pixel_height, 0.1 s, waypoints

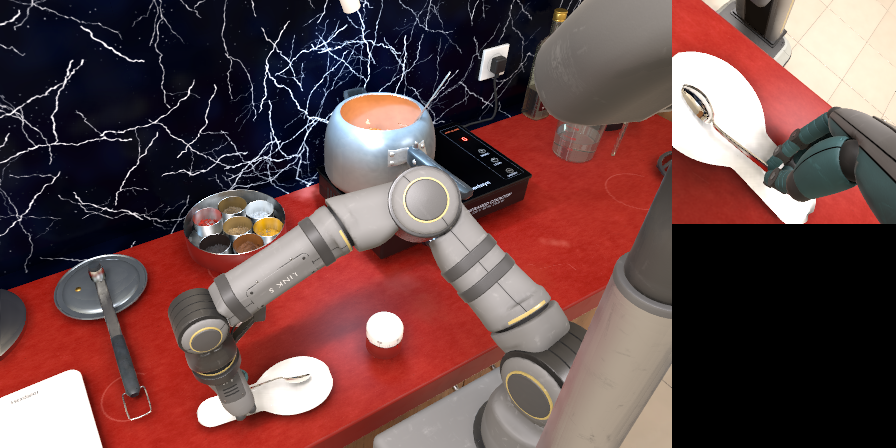R -147 762 499, -15 80 58, 37 59 -72, 0, tips 13 35 104, 18 45 105, 3 44 105. Camera 810, 0 65 76, 100 0 0

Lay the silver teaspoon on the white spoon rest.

R240394040500499501501t500511496i499492496m500496498
